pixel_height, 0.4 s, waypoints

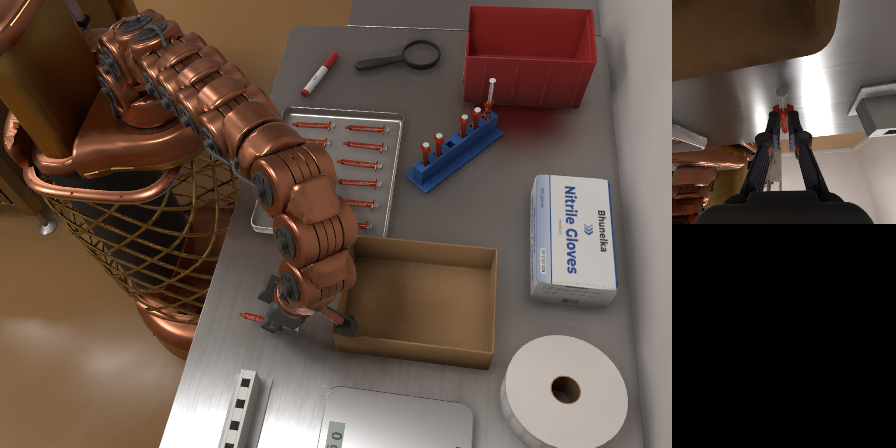R -188 902 419, -44 89 14, -32 -1 -95, 9. Camera 932, -8 83 55, 100 9 0

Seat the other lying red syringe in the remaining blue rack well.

R288271086480510470498
